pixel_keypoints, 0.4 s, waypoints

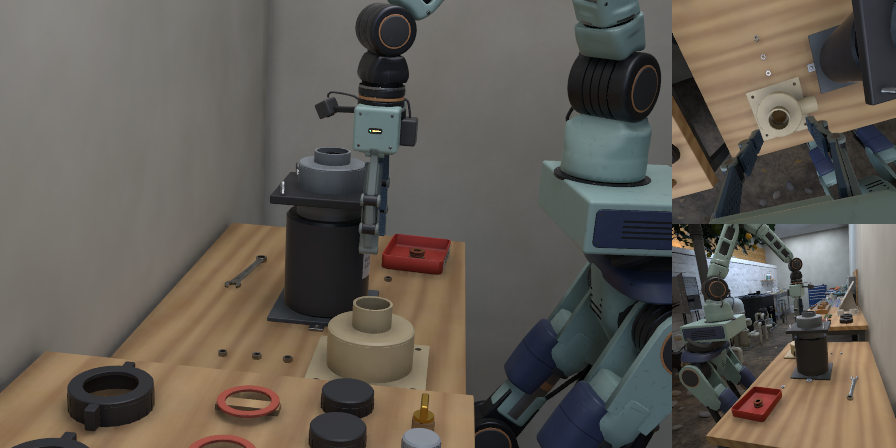R 53 10 1251, -5 96 29, 17 -28 94, 76. Camera 571, 4 -96 -28

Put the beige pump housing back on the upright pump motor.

R541477508533616507539581507
